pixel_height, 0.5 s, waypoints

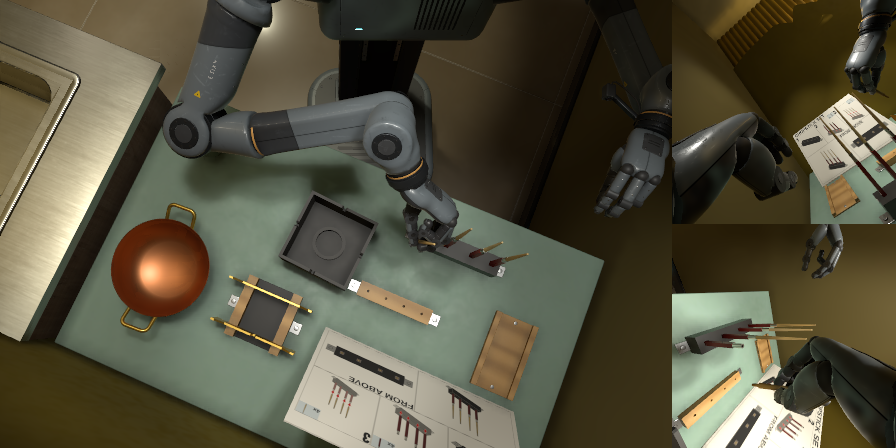R 145 923 121, -19 74 -65, 98 7 -21, 0, tips 16 38 123, 24 55 126, 6 51 123, -14 42 56. L 468 926 188, -32 65 -69, 27 76 59, 20, tips 17 -28 123, 25 -66 125, 6 -65 125, -13 -40 67. Base. Camera 1159, 0 99 16, 100 0 0

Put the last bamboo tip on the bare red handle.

R435223233498461490500t502516494i499487495m500497498r500500500 L604201233500500500501t500500500i500500500m500500500r500500500 B500500500
